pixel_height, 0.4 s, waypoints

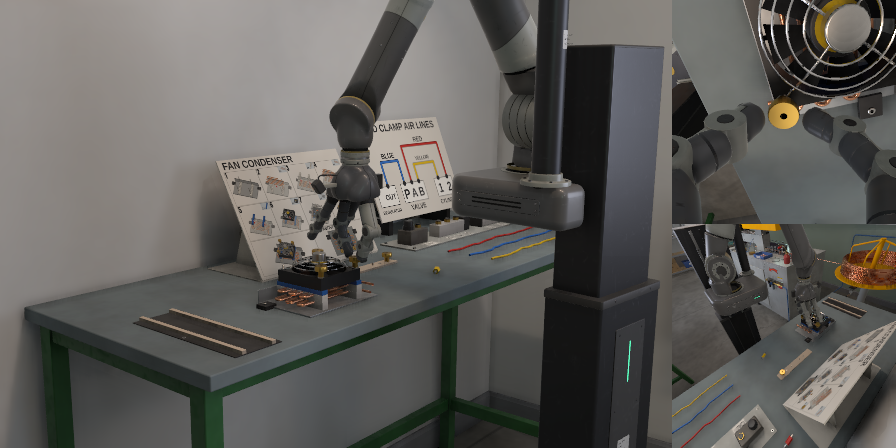R 39 357 1630, 0 100 0, -53 0 85, 28, tips 0 -27 176, 30 124 157, 0 24 178, -30 119 162. Base. Camera 466, 0 18 98, 100 0 0

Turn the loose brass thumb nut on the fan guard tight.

R354248109499404500500t500500500i500500500m500500500r500506495 B500500500
